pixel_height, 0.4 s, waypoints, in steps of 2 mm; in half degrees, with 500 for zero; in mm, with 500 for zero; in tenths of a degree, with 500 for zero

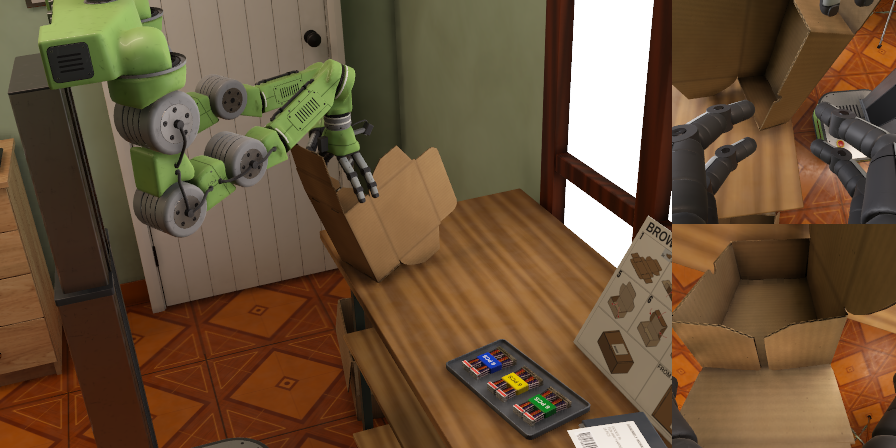R -54 811 1726, -2 100 -1, 58 0 -81, 126, tips 19 -99 128, 18 99 131, -18 99 131, -18 -99 131. L -77 843 1921, 12 67 -73, -99 0 -16, 49, tips 19 33 146, 18 -32 146, -18 -33 147, -18 33 146. Base. Camera 1842, -4 46 89, 100 8 0

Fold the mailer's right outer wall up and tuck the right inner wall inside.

R337189510500500501500t500500500i500500499m500500500r500499499 L333166499500500500501t500500500i500499500m500499500r500501500 B500500500
